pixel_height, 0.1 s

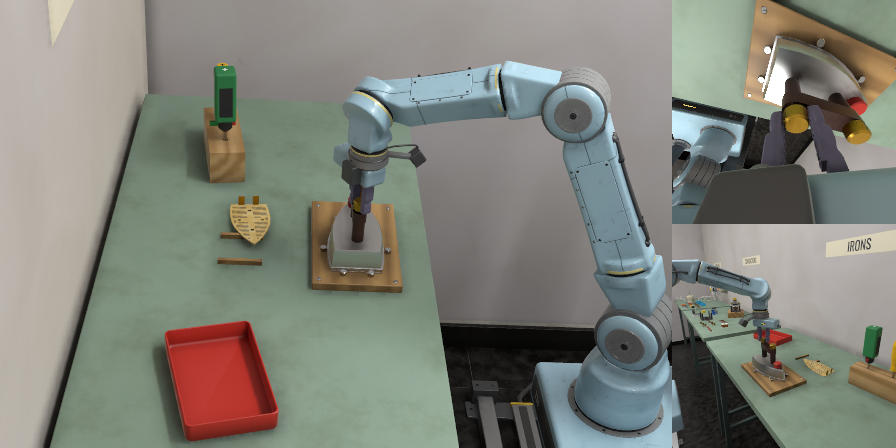R 112 1024 1570, 0 100 0, -54 0 84, 24. Base. Camera 1165, 3 56 83, 100 -6 0

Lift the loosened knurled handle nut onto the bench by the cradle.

R365203142500450500477
